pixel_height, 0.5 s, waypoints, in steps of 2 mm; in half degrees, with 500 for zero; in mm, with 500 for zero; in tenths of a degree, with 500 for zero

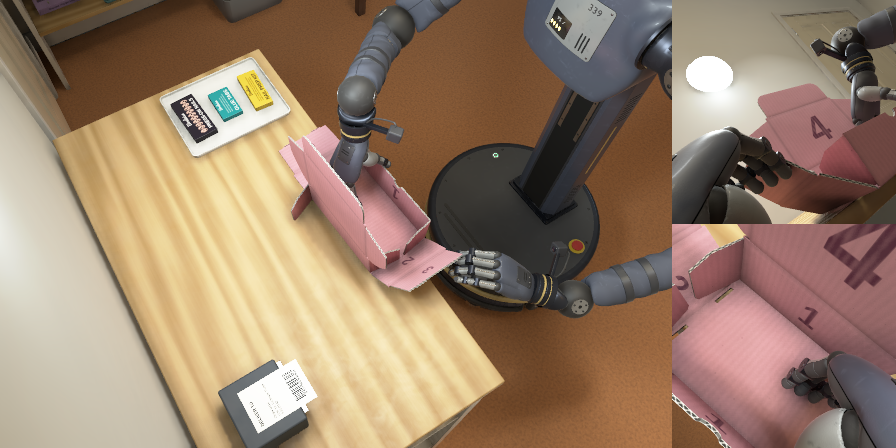R 63 1070 671, 44 89 13, -61 40 -69, 89, tips 16 -5 125, 21 98 125, 4 100 125, -13 100 121, -28 98 106. L 233 1074 477, -89 42 18, 41 91 -10, 54, tips 15 -12 124, 22 -80 125, 4 -82 125, -12 -82 121, -27 -84 109. Base. Camera 1891, -1 88 47, 100 1 0

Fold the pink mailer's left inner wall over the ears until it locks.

R369186402502499496484t498508501m500501501r497516496l500501500 L452268415496538489502t500500500i500496501m500501500r500500500 B500500500
